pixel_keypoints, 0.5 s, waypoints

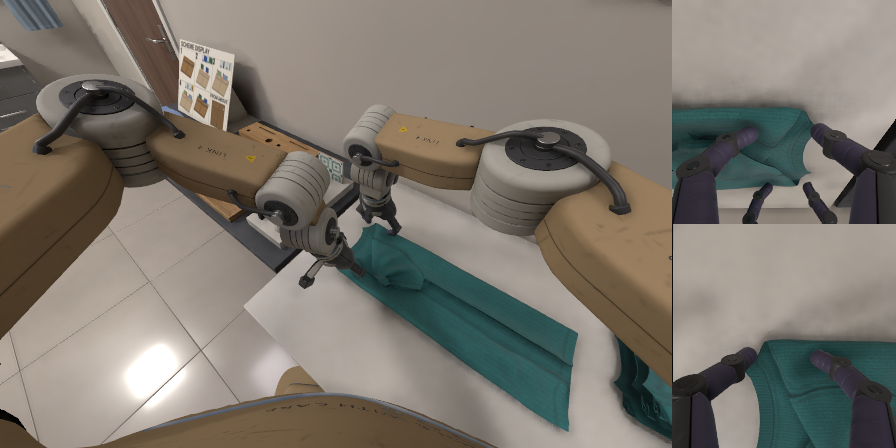R 118 5 613, 21 44 88, 78 47 -42, 50, tips 0 -34 146, 0 33 147. L 23 94 536, 26 38 89, -78 -47 42, 49, tips 0 33 146, 0 -33 146. Base. Head 5 49. Camera 495, 0 -65 -76

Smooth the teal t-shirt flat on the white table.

R537474515529495516553515511t500500500i500500500 L493544522495549520520574515t500500500i500500500
